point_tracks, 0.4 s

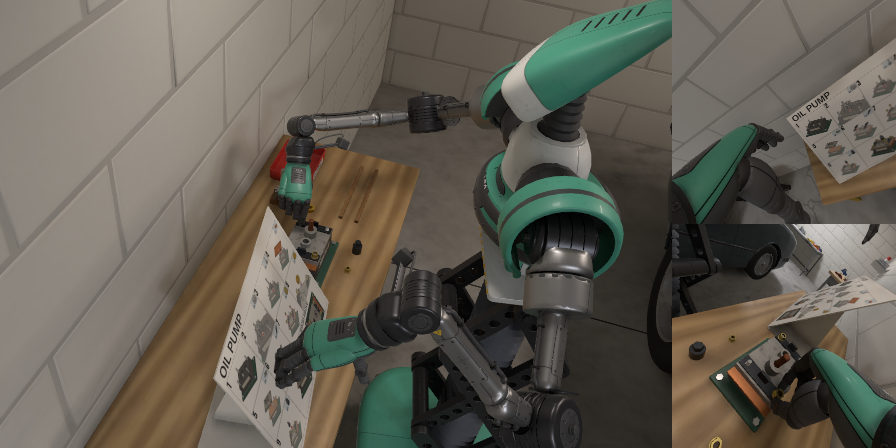R -86 -14 1567, -11 74 66, 1 67 -74, 4, tips 16 32 124, 16 58 124, 6 44 67, -10 40 60, -21 40 54. L -17 216 943, -11 74 67, 99 14 0, 96, tips 15 12 123, 21 -106 124, 4 -106 125, -13 -107 122, -28 -104 102. Base. Camera 1132, 11 -74 -67
0: (303.1, 178.3, 1.487)
1: (299.6, 214.0, 1.575)
2: (299.3, 220.4, 1.558)
3: (0.016, 0.032, 0.124)
4: (0.016, 0.058, 0.124)
5: (0.006, 0.044, 0.067)
6: (-0.010, 0.040, 0.060)
7: (-0.021, 0.040, 0.054)
10: (331.9, 318.2, 0.863)
11: (362.7, 376.2, 0.943)
12: (284.0, 365.1, 0.943)
13: (0.015, 0.012, 0.123)
14: (0.021, -0.106, 0.124)
15: (0.004, -0.106, 0.125)
16: (-0.013, -0.107, 0.122)
17: (-0.028, -0.104, 0.102)
base: (0.000, 0.000, 0.000)

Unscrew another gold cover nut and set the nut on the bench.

0: (302.8, 178.6, 1.488)
1: (301.5, 214.6, 1.576)
2: (297.3, 219.9, 1.560)
3: (0.015, 0.034, 0.124)
10: (332.2, 318.1, 0.863)
11: (362.9, 376.2, 0.943)
12: (284.3, 365.0, 0.943)
